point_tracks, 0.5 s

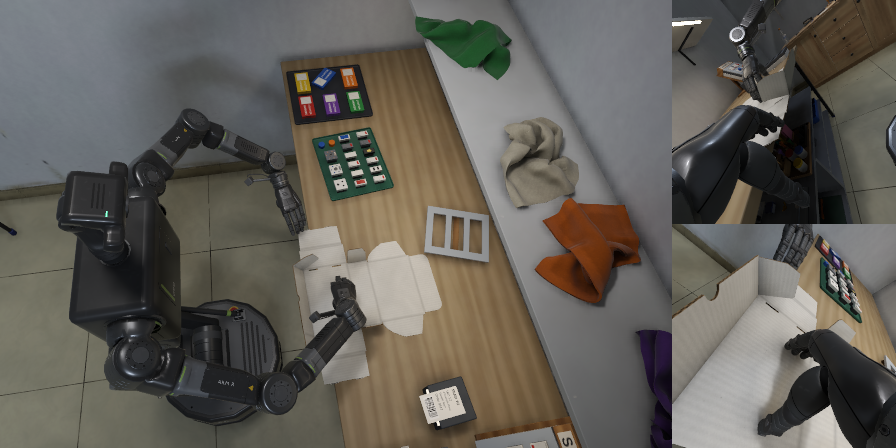R 5 253 1474, -3 44 90, -16 -89 43, 96, tips 15 -13 122, 21 106 124, 4 106 125, -13 107 122, -28 103 103. L -168 -4 1616, 13 75 65, -39 -57 73, 96, tips 15 9 124, 21 -103 125, 4 -103 125, -12 -104 122, -28 -101 104. Base. Camera 2234, 3 -47 -88
0: (337.7, 288.5, 1.366)
1: (339.4, 316.8, 1.449)
2: (333.8, 283.0, 1.499)
3: (0.015, -0.013, 0.122)
4: (0.021, 0.106, 0.124)
5: (0.004, 0.106, 0.125)
6: (-0.013, 0.107, 0.122)
7: (-0.028, 0.103, 0.103)
10: (281.7, 195.9, 1.538)
11: (283.6, 213.1, 1.658)
12: (293.7, 231.2, 1.574)
13: (0.015, 0.009, 0.124)
14: (0.021, -0.103, 0.125)
15: (0.004, -0.103, 0.125)
16: (-0.012, -0.104, 0.122)
17: (-0.028, -0.101, 0.104)
base: (0.000, 0.000, 0.000)

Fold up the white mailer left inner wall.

0: (337.2, 289.7, 1.375)
1: (338.6, 317.3, 1.458)
2: (333.2, 285.7, 1.506)
3: (0.013, -0.008, 0.123)
5: (0.004, 0.101, 0.127)
6: (-0.013, 0.107, 0.121)
7: (-0.029, 0.105, 0.102)
10: (278.5, 195.9, 1.625)
11: (283.4, 218.5, 1.730)
12: (291.9, 230.0, 1.632)
13: (0.015, 0.010, 0.124)
14: (0.021, -0.104, 0.125)
17: (-0.028, -0.103, 0.104)
base: (0.000, 0.000, 0.001)
